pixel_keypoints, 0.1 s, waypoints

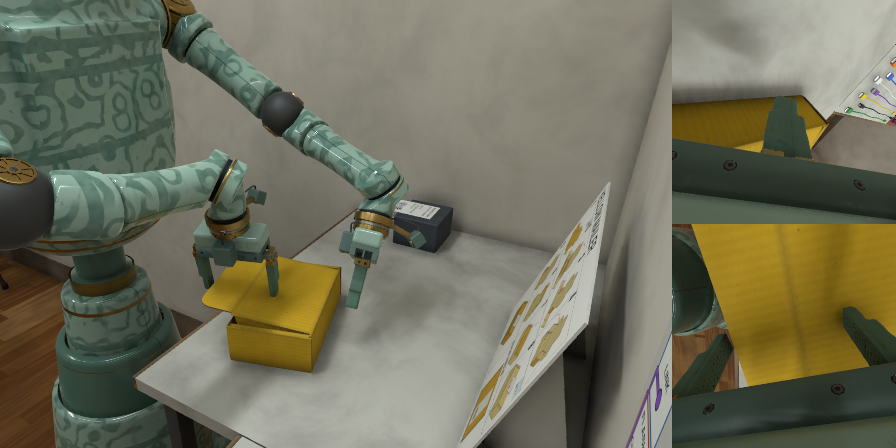R -166 105 842, 3 82 58, 98 9 -17, 109. L 29 132 829, -25 96 -11, -8 -13 -99, 0. Base. Camera 1335, 1 -90 -43

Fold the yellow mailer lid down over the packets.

R394505500369581501441594499 L531515502513615499514615505 B500500500
